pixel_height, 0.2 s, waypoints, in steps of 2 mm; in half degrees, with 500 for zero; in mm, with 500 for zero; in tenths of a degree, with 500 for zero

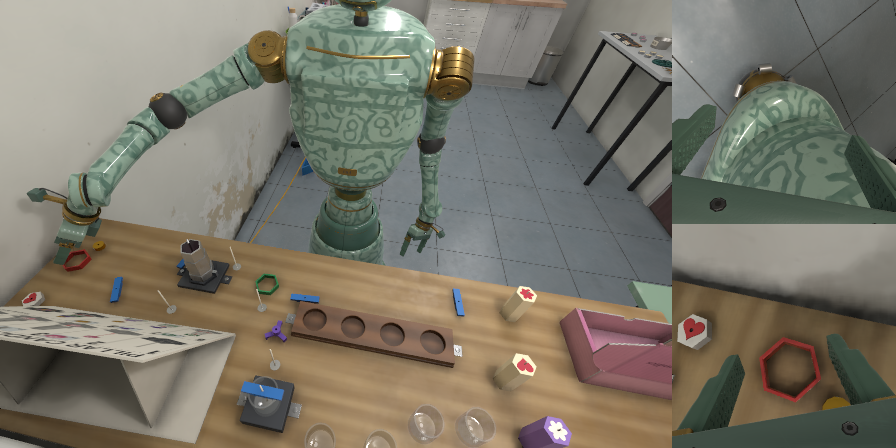R -665 623 496, -62 76 -18, -28 0 96, 71. L 355 1049 843, -25 90 -35, -78 -40 -48, 110. Base. Camera 1522, 2 72 69, 100 -3 0

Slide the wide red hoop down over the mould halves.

R066249445500499500500 L410250236 B500500500
